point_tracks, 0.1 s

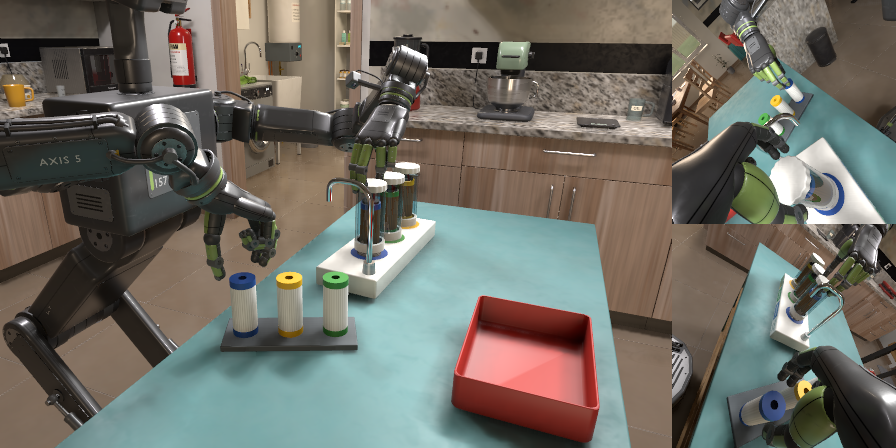R -138 56 727, -1 94 35, 69 -25 69, 54, tips 15 12 125, 24 81 125, 6 82 125, -10 40 66, -21 39 60. L 63 -79 921, -1 94 35, 49 -30 82, 65, tips 15 -7 124, 24 -87 126, 6 -87 125, -10 -40 66, -21 -39 60. Base. Camera 432, 1 -94 -35
0: (234.5, 181.5, 0.685)
1: (217.6, 269.6, 0.702)
2: (259.4, 254.4, 0.752)
3: (0.015, 0.012, 0.125)
4: (0.024, 0.081, 0.125)
5: (0.006, 0.082, 0.125)
6: (-0.010, 0.040, 0.066)
7: (-0.021, 0.039, 0.060)
10: (372.2, 113.7, 0.879)
11: (379.3, 174.9, 0.956)
12: (359.1, 185.7, 0.886)
13: (0.015, -0.007, 0.124)
14: (0.024, -0.087, 0.126)
15: (0.006, -0.087, 0.125)
16: (-0.010, -0.040, 0.066)
17: (-0.021, -0.039, 0.060)
base: (0.000, 0.000, 0.000)

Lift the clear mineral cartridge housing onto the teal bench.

0: (234.5, 181.5, 0.685)
1: (217.6, 269.7, 0.702)
2: (259.4, 254.4, 0.752)
3: (0.015, 0.012, 0.124)
4: (0.023, 0.081, 0.125)
5: (0.006, 0.082, 0.126)
6: (-0.010, 0.040, 0.067)
10: (373.6, 114.3, 0.879)
11: (379.3, 176.1, 0.952)
12: (361.8, 185.6, 0.890)
13: (0.015, -0.013, 0.124)
14: (0.024, -0.084, 0.126)
15: (0.006, -0.083, 0.125)
16: (-0.010, -0.040, 0.065)
